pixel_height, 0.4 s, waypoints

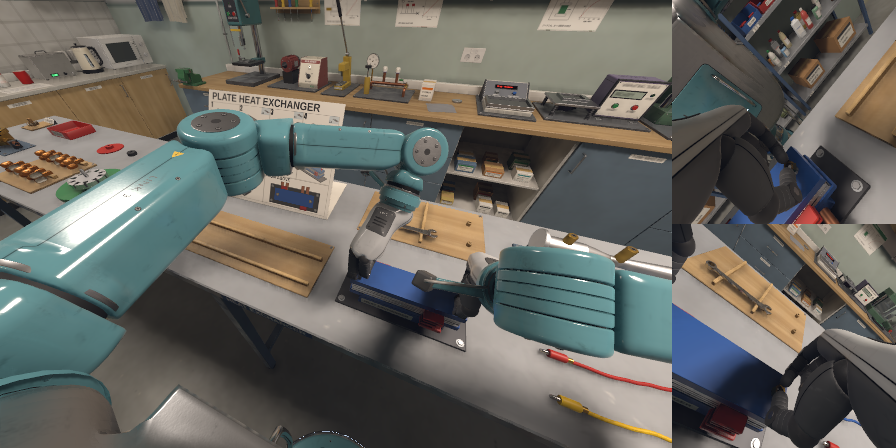R 211 357 185, 0 100 0, 54 0 84, 2, tips 18 34 106, 18 57 108, 6 45 63. L 54 357 245, 0 100 -1, 57 1 82, 2, tips 17 -34 107, 18 -57 108, 7 -45 63. Base. Head 22 44. Camera 439, 0 69 72, 100 0 0

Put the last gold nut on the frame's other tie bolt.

R458299080500439500506t500495500i500504500m500500500 L364268080500440500505t500504500i499495500m500500500 B500500500
